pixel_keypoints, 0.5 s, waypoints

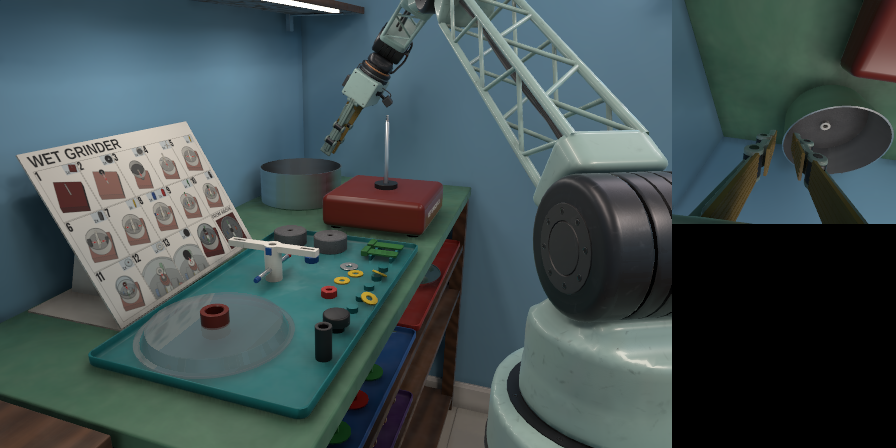R -14 -234 1575, -49 75 45, -36 29 -89, 30. Base. Camera 408, 0 -95 -31

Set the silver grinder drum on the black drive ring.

R491374533482425529475431530 B500500500
